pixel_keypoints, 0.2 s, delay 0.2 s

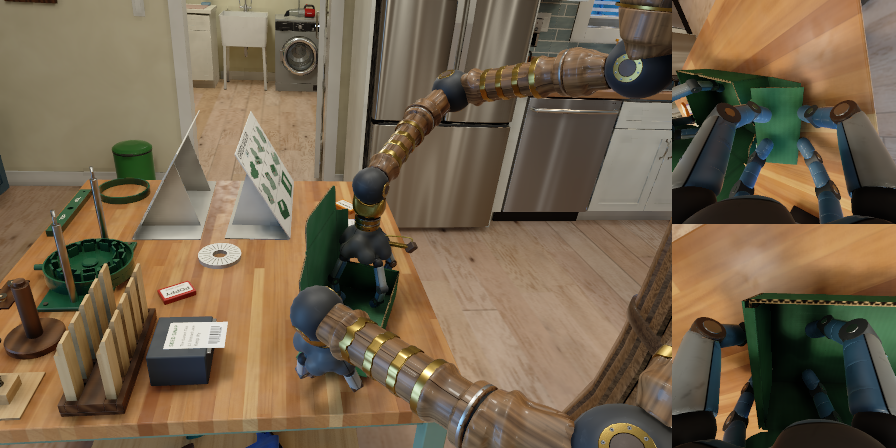R 63 161 1236, -5 88 48, -86 20 -46, 91, tips 0 -55 179, 55 -1 179, -1 56 179, -55 0 179. L 4 261 984, 11 46 88, 50 74 -45, 58, tips 0 40 180, 37 -1 180, 1 -37 179, -39 4 179. Base. Camera 748, 5 -88 -48

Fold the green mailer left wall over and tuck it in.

R528545503540594503508611511t500500500i511508503m500495501r503504500 L492681493513699512495653495t500494498i501501500m499501500r505487499 B500500500
